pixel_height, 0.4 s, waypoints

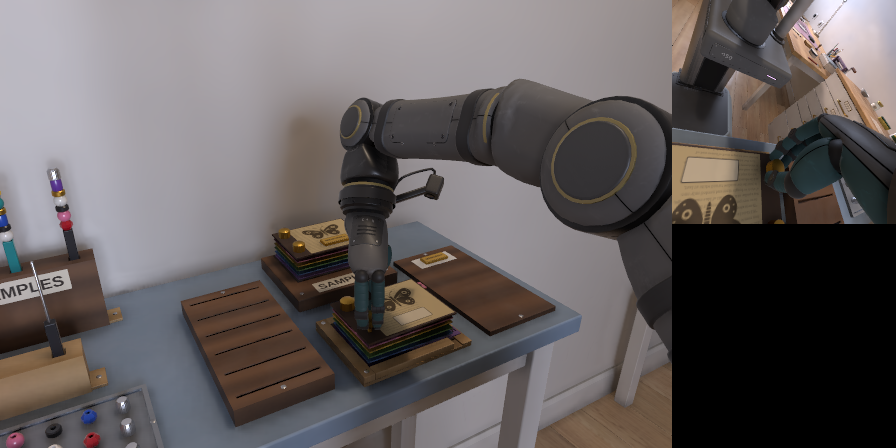R 35 332 495, 0 100 0, -18 0 -98, 11, tips 12 26 104, 20 48 105, 5 50 106. Base. Camera 399, -1 40 92, 100 2 0

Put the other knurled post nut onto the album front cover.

R371318061500500500489t500506498i500497499m500496498 B500500500
